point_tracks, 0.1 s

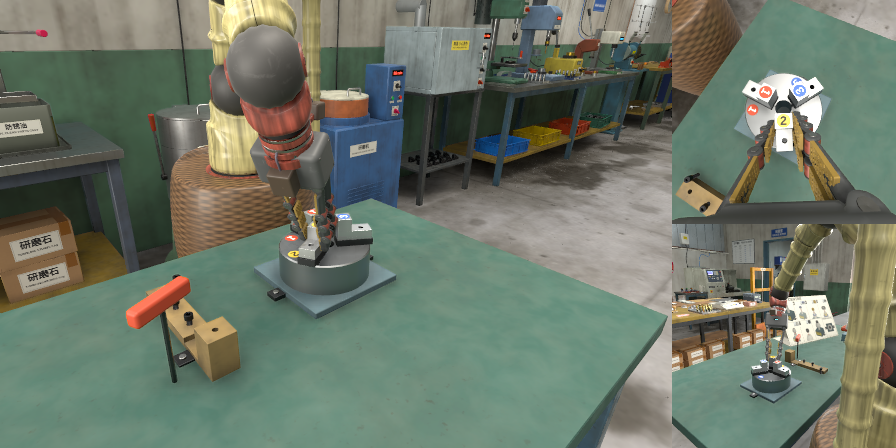R -33 10 662, 14 63 77, 94 15 -30, 26. Camera 388, 2 -91 -41
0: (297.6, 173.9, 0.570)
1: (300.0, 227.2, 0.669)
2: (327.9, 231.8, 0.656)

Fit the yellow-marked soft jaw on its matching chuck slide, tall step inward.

0: (297.4, 174.8, 0.571)
1: (296.6, 227.4, 0.672)
2: (331.0, 233.1, 0.655)
